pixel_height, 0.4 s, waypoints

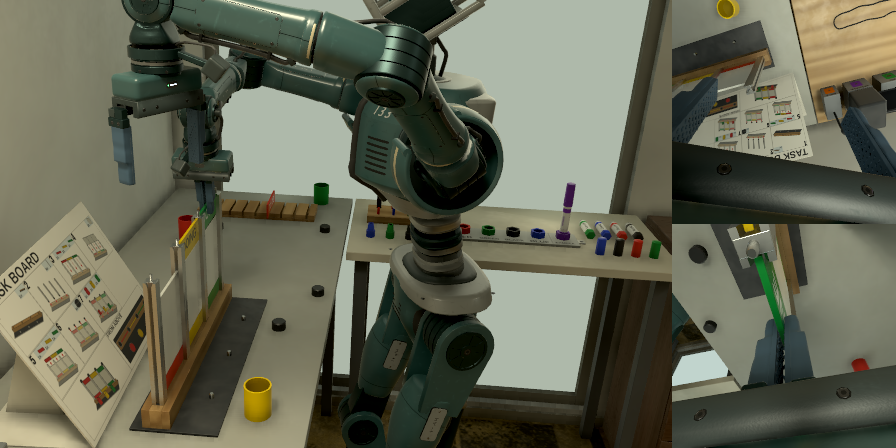R -245 502 1325, 1 98 19, -100 -1 8, 4. L -218 274 877, 0 100 0, -56 0 -83, 110. Base. Camera 763, 1 37 93, 100 -3 0

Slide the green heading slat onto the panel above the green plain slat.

R206207259500500500516 B500500500
